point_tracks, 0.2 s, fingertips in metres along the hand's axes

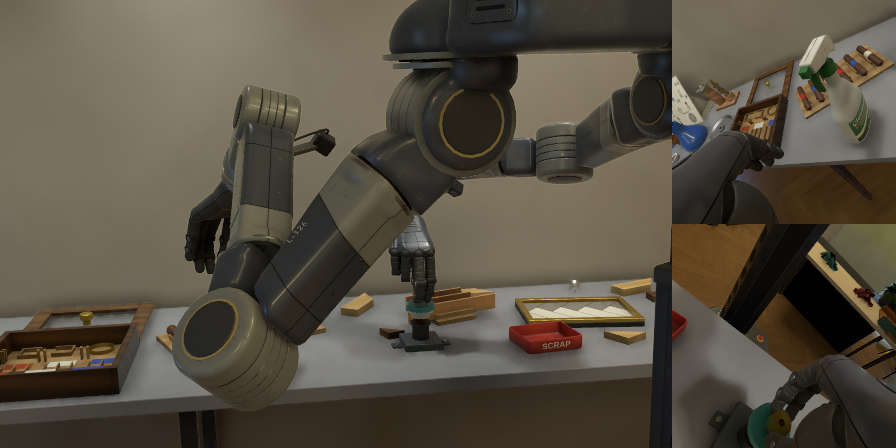R 147 120 1374, 3 98 19, 12 19 -98, 16, tips 15 30 124, 24 62 125, 5 62 125, -10 43 56, -22 42 51. L -130 62 1052, 4 98 19, 60 13 -79, 96, tips 15 12 123, 21 -106 124, 4 -106 125, -13 -107 122, -28 -104 102. Base. Camera 487, -3 -98 -20
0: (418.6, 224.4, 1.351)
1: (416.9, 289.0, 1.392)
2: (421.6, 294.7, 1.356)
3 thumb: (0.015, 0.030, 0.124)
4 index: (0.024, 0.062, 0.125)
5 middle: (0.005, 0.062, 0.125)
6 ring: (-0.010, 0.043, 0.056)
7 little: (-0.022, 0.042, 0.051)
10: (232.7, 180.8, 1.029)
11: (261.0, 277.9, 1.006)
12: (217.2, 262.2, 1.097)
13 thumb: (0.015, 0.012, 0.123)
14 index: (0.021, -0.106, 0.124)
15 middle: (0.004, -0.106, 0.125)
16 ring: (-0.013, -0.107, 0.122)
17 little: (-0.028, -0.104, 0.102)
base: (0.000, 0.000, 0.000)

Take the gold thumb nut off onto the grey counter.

0: (417.9, 223.1, 1.350)
1: (415.2, 289.2, 1.382)
2: (422.4, 291.9, 1.364)
3 thumb: (0.016, 0.049, 0.118)
4 index: (0.022, 0.052, 0.123)
5 middle: (0.006, 0.054, 0.122)
6 ring: (-0.010, 0.043, 0.055)
10: (232.5, 180.8, 1.028)
11: (260.8, 278.0, 1.006)
12: (217.0, 262.2, 1.097)
